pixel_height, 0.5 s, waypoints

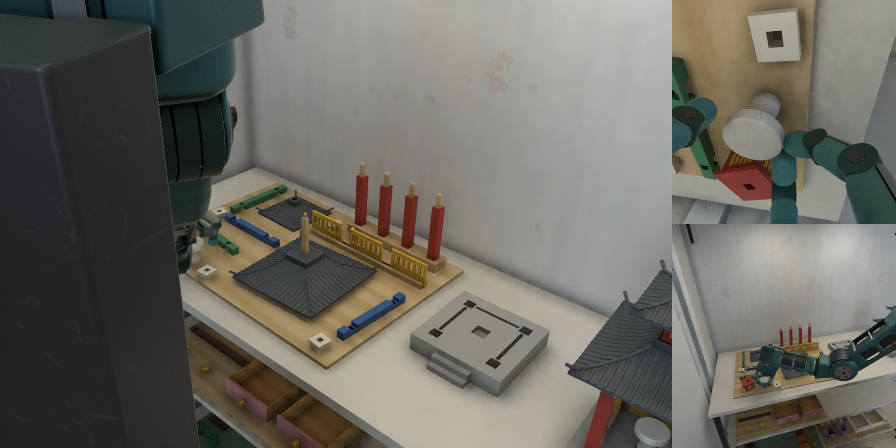R -293 677 1092, -9 94 33, -96 1 -28, 36, tips 0 -61 152, 8 5 153, -8 5 153. Base. Camera 732, 1 50 87, 100 -2 0

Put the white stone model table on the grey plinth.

R180243056500499501479t500510500i497498500m504498500
